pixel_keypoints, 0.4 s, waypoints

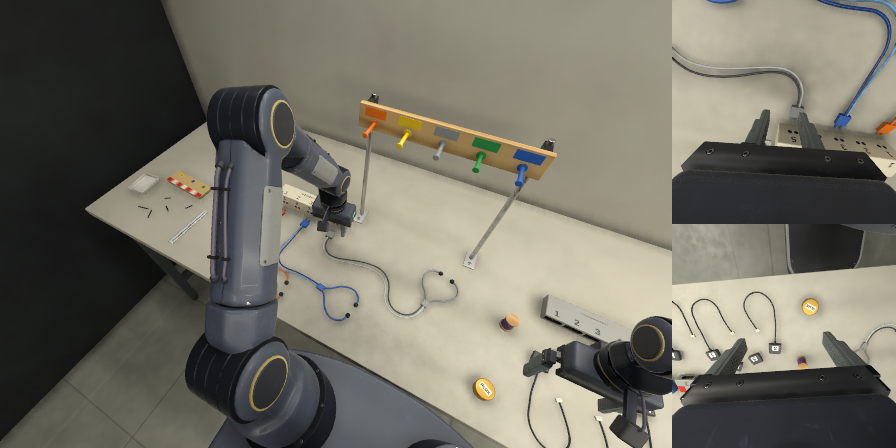R 404 286 517, 0 62 79, -89 -36 29, 110. L -2 17 874, 3 56 83, -93 -29 23, 40. Base. Camera 770, 0 -61 -79

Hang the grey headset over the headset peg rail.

R778719501770771501688713501 L537500430522539425543536444 B500500500
